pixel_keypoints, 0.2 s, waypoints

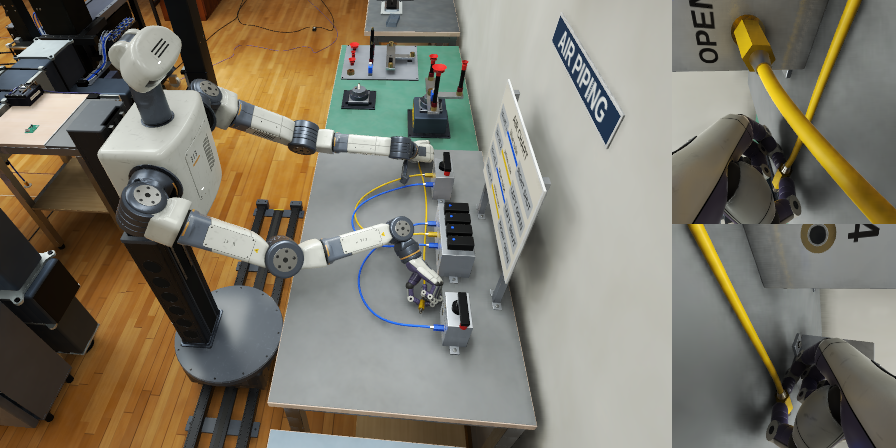R 236 227 1196, -18 98 7, 97 19 -15, 3, tips 19 32 108, 19 56 109, 7 43 69, -10 40 60, -21 40 55. L 304 -241 1629, -5 -3 100, -100 3 -4, 2, tips 18 -33 106, 19 -57 108, 6 -43 69, -10 -40 60, -21 -39 55. Base. Camera 1895, -4 -68 -73

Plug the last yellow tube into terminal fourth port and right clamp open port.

R588553493578616492583618493t499505496i501491495m500500497r500500498l500500499 L581391494573397495576397494t500496498i501509496m500500498r500500498l500499498 B500500500
